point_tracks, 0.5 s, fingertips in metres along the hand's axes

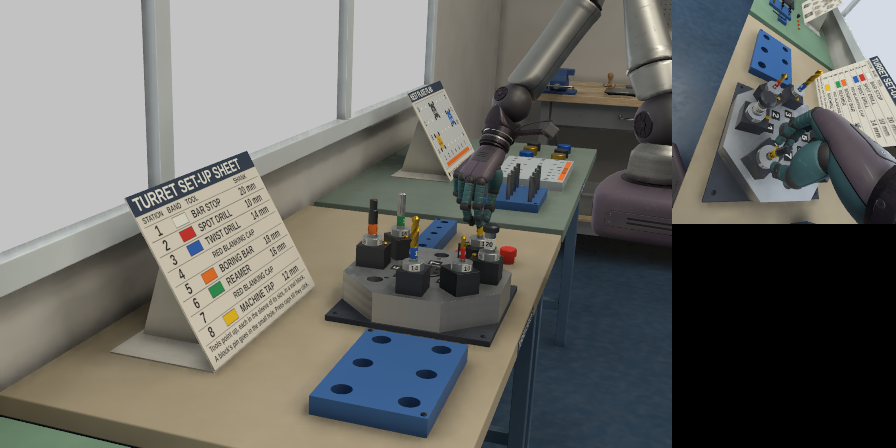R 278 -12 1625, -2 96 28, -65 20 -74, 24, tips 15 27 125, 24 66 126, 7 67 125, -10 40 66, -21 39 59. Base. Camera 590, 2 -96 -27
0: (484.5, 155.2, 1.592)
1: (486.1, 214.6, 1.641)
2: (474.0, 219.1, 1.609)
3 thumb: (0.015, 0.027, 0.125)
4 index: (0.024, 0.066, 0.126)
5 middle: (0.007, 0.067, 0.125)
6 ring: (-0.010, 0.040, 0.066)
7 little: (-0.021, 0.039, 0.059)
base: (0.000, 0.000, 0.000)

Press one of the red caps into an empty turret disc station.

0: (485.1, 107.2, 1.602)
1: (490.8, 167.1, 1.658)
2: (470.2, 171.9, 1.611)
3 thumb: (0.015, 0.015, 0.124)
4 index: (0.024, 0.078, 0.126)
5 middle: (0.007, 0.079, 0.125)
